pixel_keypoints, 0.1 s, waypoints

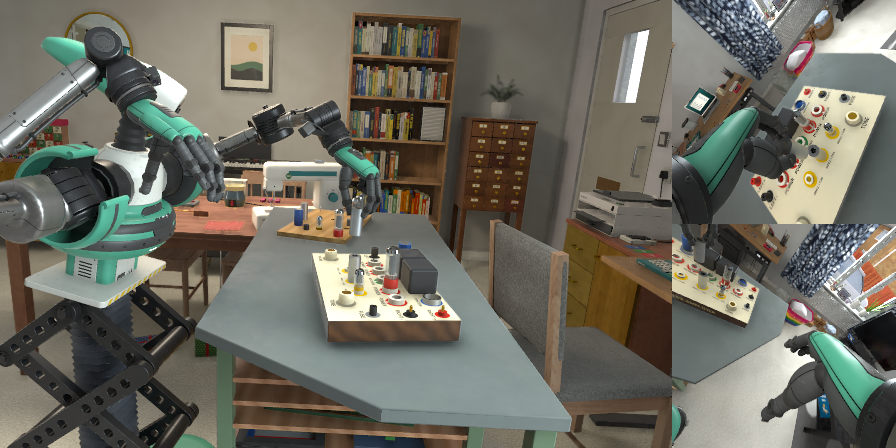R -238 -53 763, -4 97 24, 99 8 -13, 96, tips 15 -12 123, 21 106 124, 4 106 125, -13 107 122, -28 104 102. L 47 -29 1075, -5 97 23, -89 -15 43, 18, tips 16 -30 124, 24 -66 125, 6 -62 125, -10 -43 56, -22 -42 51. Base. Camera 433, 5 -97 -24

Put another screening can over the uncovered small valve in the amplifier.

R343328500311443500381451500 L529415429521502428530504433t502476491i497516494m500508497r500500500l500500500 B500500500
